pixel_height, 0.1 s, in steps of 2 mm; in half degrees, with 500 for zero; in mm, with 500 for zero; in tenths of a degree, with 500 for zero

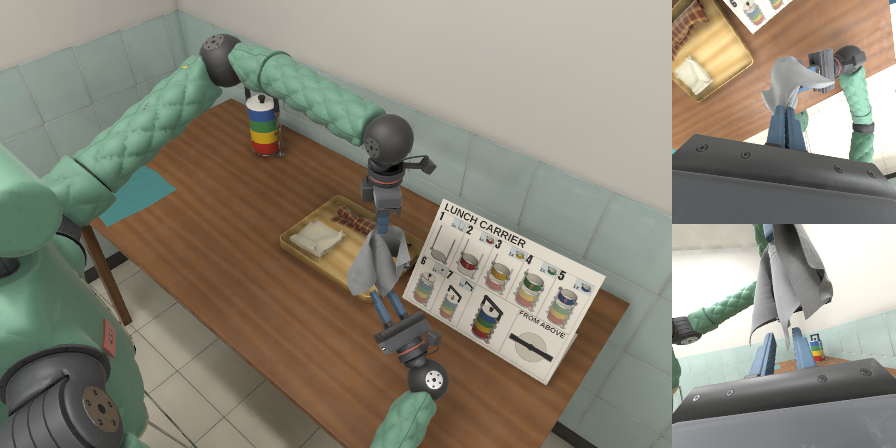R 94 904 757, -46 -52 72, 85 -1 53, 24. L 89 732 789, 0 100 0, 7 0 -100, 2. Base. Camera 1931, 0 68 74, 100 1 0

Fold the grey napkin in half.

R380292514500500500496 L381225600500500500502 B500500500
